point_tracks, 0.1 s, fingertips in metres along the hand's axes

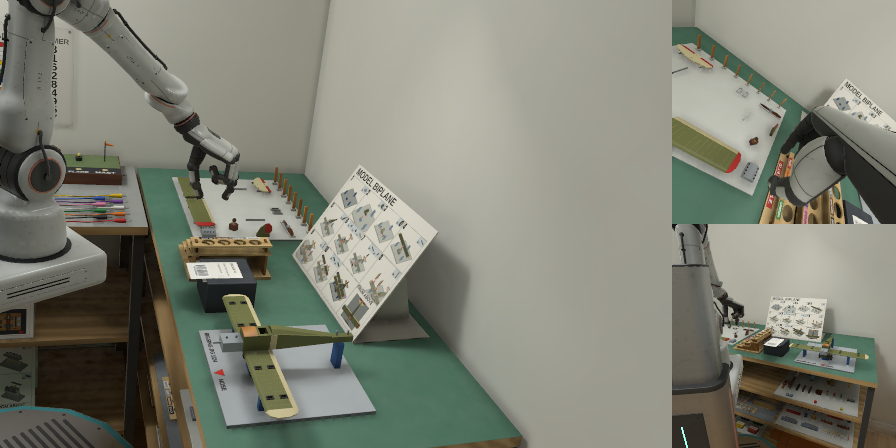R -321 -82 1802, -15 92 37, 95 2 32, 27, tips 22 32 177, 21 100 178, 9 62 105, -14 57 94, -30 55 85. Base. Camera 793, 16 -91 -38
0: (215.8, 147.5, 1.758)
1: (202.9, 191.3, 1.794)
2: (221.0, 191.9, 1.809)
3 thumb: (0.022, 0.032, 0.177)
4 index: (0.021, 0.100, 0.178)
5 middle: (0.009, 0.062, 0.105)
6 ring: (-0.014, 0.057, 0.094)
7 little: (-0.030, 0.055, 0.085)
base: (0.000, 0.000, 0.000)

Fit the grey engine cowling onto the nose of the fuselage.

0: (213.6, 157.4, 1.781)
1: (200.8, 200.2, 1.819)
2: (218.6, 200.4, 1.836)
5 middle: (0.008, 0.061, 0.105)
7 little: (-0.030, 0.056, 0.085)
